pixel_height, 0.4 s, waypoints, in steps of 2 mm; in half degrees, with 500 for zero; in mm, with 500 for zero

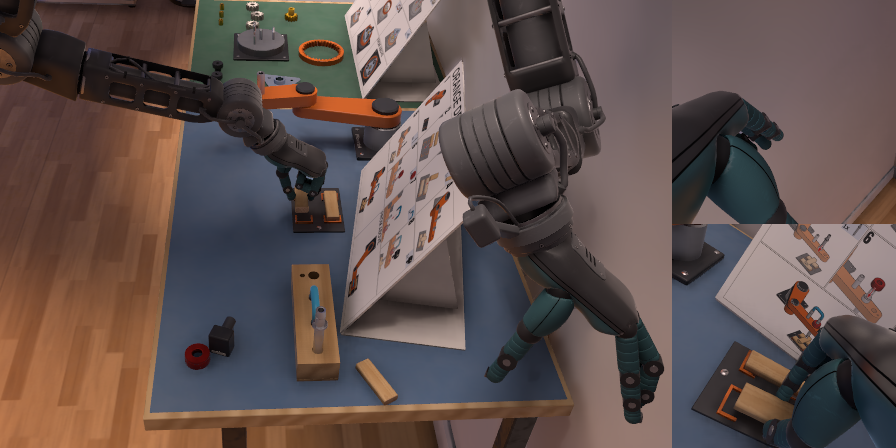R -2 825 1036, 1 100 7, 100 -1 4, 10, tips 15 28 124, 15 61 125, 6 45 62, -11 42 56. L 234 513 394, -7 96 -27, -96 1 29, 96, tips 15 12 123, 21 -106 124, 4 -106 125, -13 -107 122. Camera 1628, 4 65 76, 100 -7 0

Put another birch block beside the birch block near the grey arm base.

R303194398501494501490t502519494i503483494m500500500r500500500 L564387558
